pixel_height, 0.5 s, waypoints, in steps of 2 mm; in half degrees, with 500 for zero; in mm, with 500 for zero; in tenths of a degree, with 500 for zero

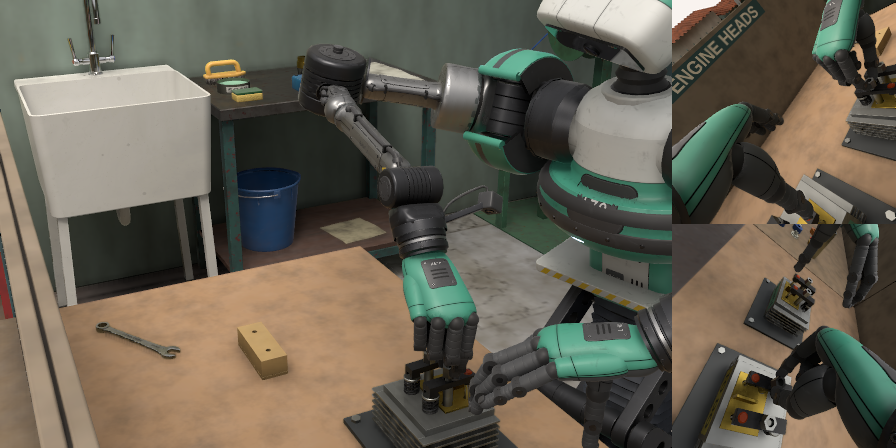R 129 525 822, 0 100 0, 28 0 -96, 3, tips 14 33 124, 16 57 125, 7 43 68, -9 40 60, -21 39 55. L 189 476 652, -35 94 5, 91 35 -22, 96, tips 15 12 123, 21 -106 124, 4 -106 125, -13 -107 122, -28 -104 102. Base. Camera 1441, -1 38 92, 100 2 0

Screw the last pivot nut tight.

R447363459500601500497t503511497i502488496m500500496r500500498l500501497 L534414483 B500500500
